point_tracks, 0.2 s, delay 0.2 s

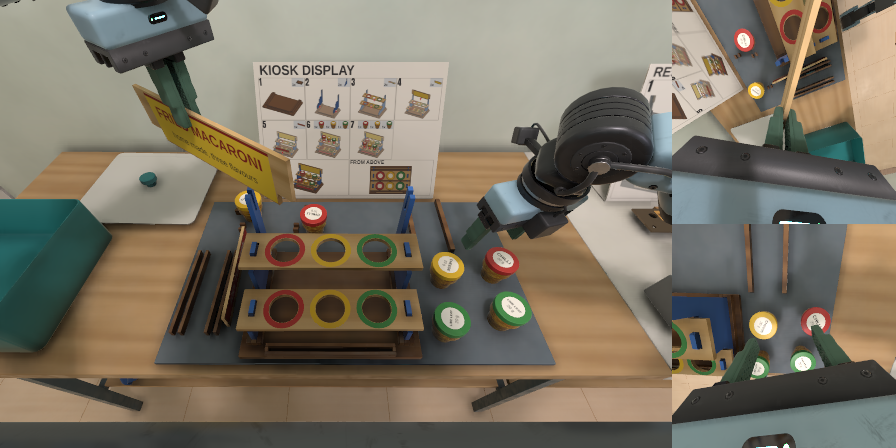R 250 19 467, -5 50 86, 97 -19 16, 74. L -189 -139 369, 0 64 77, -59 62 -52, 5. Base. Head 0 50. Camera 521, 0 -64 -77
0: (540.8, 189.9, 0.363)
1: (465.3, 240.7, 0.459)
2: (516.9, 229.2, 0.474)
10: (135.5, -4.6, 0.277)
11: (176.9, 117.3, 0.363)
12: (193.8, 108.9, 0.376)
base: (0.000, 0.000, 0.000)
head: (0.000, 0.873)

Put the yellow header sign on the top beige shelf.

0: (542.6, 192.1, 0.366)
1: (467.5, 242.2, 0.462)
2: (518.9, 230.7, 0.477)
10: (208.9, -15.1, 0.264)
11: (236.9, 113.6, 0.350)
12: (245.7, 105.4, 0.363)
head: (0.001, 0.873)
